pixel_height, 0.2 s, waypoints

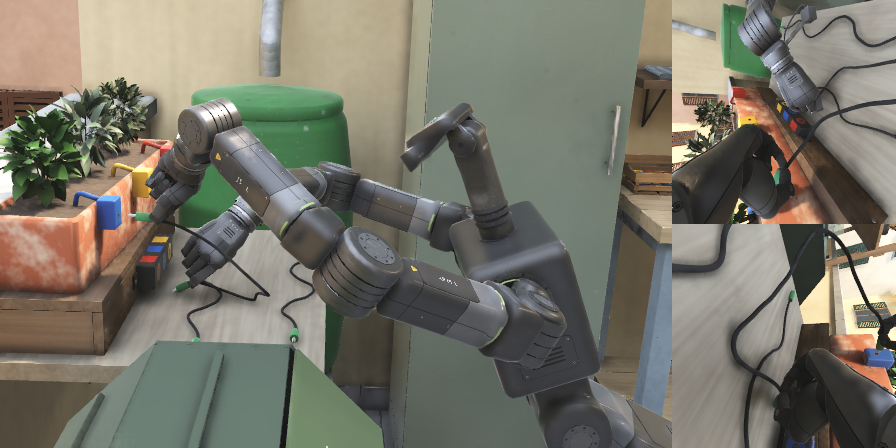R -238 575 1451, -62 76 17, -25 1 -97, 0, tips 18 37 107, 19 51 109, 6 45 62, -11 43 56, -22 42 51. L -275 420 1314, -62 78 -7, -6 -14 -99, 0, tips 18 -37 107, 19 -52 108, 6 -45 62, -10 -43 56, -22 -41 51. Base. Camera 600, 1 30 95, 100 -4 0

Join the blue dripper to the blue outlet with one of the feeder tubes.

R193291009500500500501t501508496i502491494m500500501r500500500l501498501 L152221182500500500500t502484490i504515489m500501501r500500500l501501501 B501500500
